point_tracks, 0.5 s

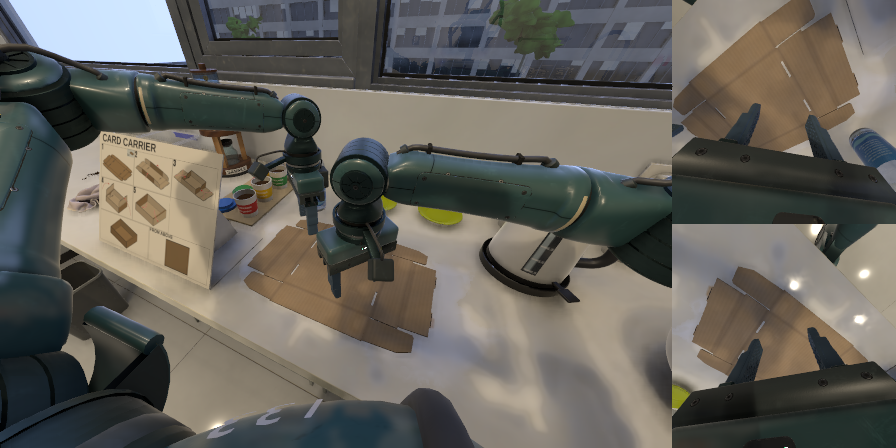R 34 100 391, 2 77 64, -90 29 -32, 64. L -62 -10 494, 0 80 59, -35 -56 75, 64. Base. Head 20 38. Camera 437, 0 -78 -62
0: (357.0, 228.4, 0.314)
1: (374.7, 271.4, 0.404)
2: (332.5, 289.5, 0.377)
10: (302.5, 166.5, 0.422)
11: (302.6, 208.8, 0.525)
12: (312.2, 229.5, 0.462)
base: (0.000, 0.000, 0.000)
head: (0.353, 0.671)

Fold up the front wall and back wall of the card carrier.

0: (331.8, 236.9, 0.335)
1: (349.7, 269.8, 0.436)
2: (317.6, 298.2, 0.392)
10: (334.3, 171.1, 0.480)
11: (334.5, 208.3, 0.584)
12: (333.6, 227.6, 0.516)
